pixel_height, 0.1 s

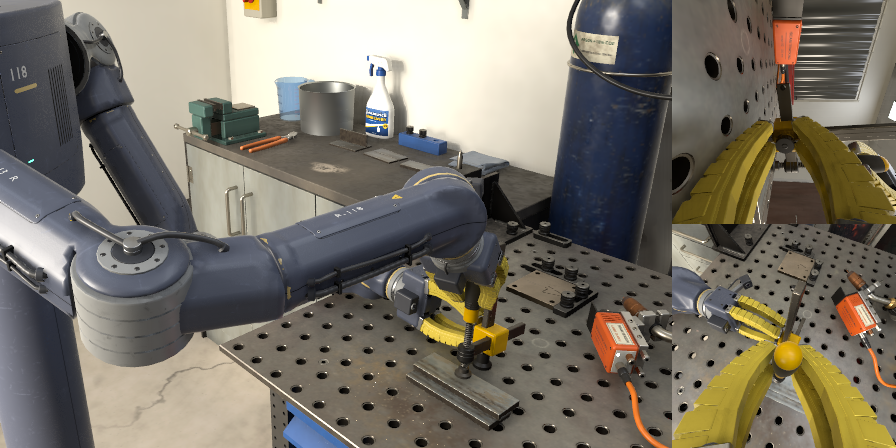R 200 462 841, 34 74 58, 86 0 -50, 18. L 230 568 908, 67 6 -74, 11 -99 2, 22. Camera 618, 0 39 92, 100 0 0

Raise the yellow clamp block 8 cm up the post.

R478278173497513501482 L482321063498500502478
